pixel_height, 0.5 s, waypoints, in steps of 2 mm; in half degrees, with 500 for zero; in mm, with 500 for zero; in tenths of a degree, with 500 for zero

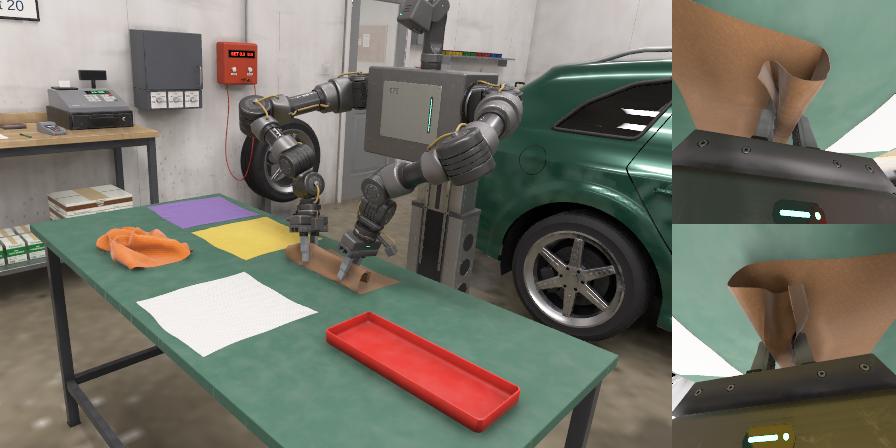R -47 564 1398, 7 94 -34, 71 19 67, 22. L 55 564 1290, -33 94 8, -71 -19 -68, 22. Base. Camera 1389, 2 31 95, 100 -5 0

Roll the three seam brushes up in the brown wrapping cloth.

R310256413482499519490 L346273413482501518478
